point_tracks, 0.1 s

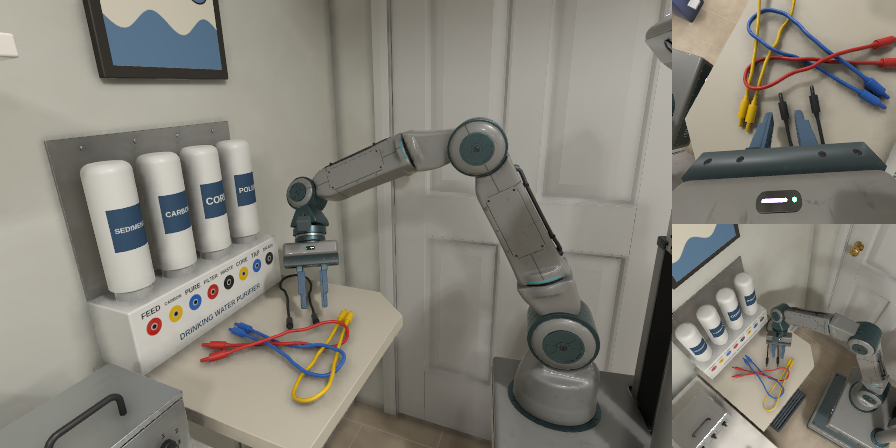R -44 157 818, 8 97 -22, -100 7 -3, 30. Base. Camera 424, -6 -95 -29
0: (309.5, 242.4, 0.845)
1: (325.6, 300.2, 0.819)
2: (300.7, 302.1, 0.818)
base: (0.000, 0.000, 0.000)

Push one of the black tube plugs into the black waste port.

0: (309.7, 250.2, 0.841)
1: (326.2, 308.3, 0.816)
2: (301.2, 310.3, 0.814)
